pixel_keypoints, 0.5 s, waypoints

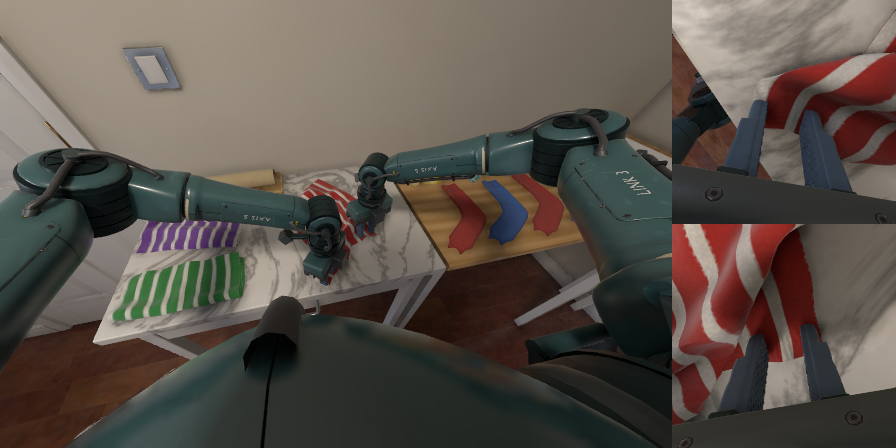R 85 21 646, -1 66 75, 87 -37 33, 27. L -21 125 555, 2 66 75, 43 -68 59, 27. Base. Head -11 49. Camera 1354, 0 -66 -75

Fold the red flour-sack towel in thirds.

R533464502523513504534506499 L488532503494565499487584507 B500500500
